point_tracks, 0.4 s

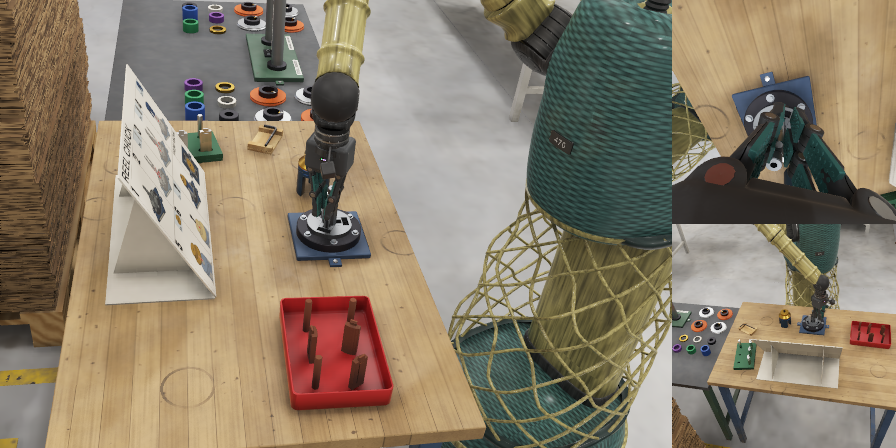R -20 -38 1416, -8 79 61, -94 -27 23, 11. Camera 906, 10 -81 -58
0: (329.3, 150.4, 1.343)
1: (332.0, 205.4, 1.413)
2: (317.1, 201.1, 1.420)

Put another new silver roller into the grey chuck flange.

0: (330.0, 153.0, 1.349)
1: (329.4, 207.4, 1.418)
2: (319.8, 204.6, 1.423)
